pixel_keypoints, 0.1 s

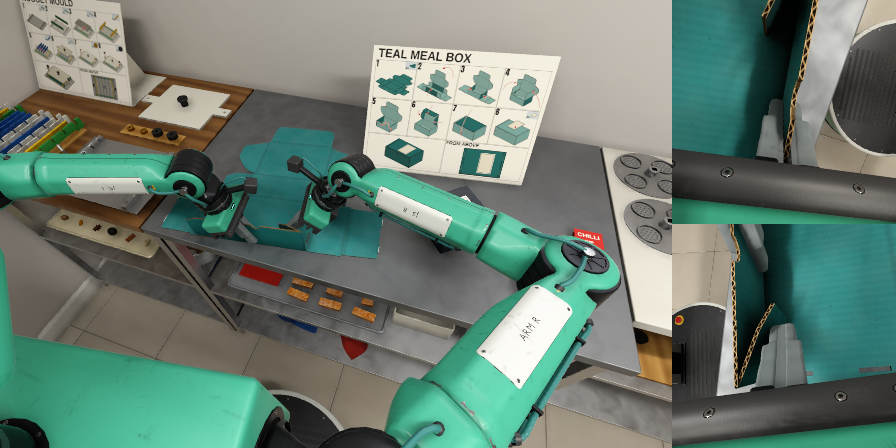R -98 3 756, -61 45 65, 12 -76 64, 0. L -195 29 772, 37 59 72, -18 80 -57, 3. Base. Camera 1521, -3 -59 -80

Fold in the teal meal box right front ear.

R502438479468487477470474484 L386474512416527512418519507 B500500500
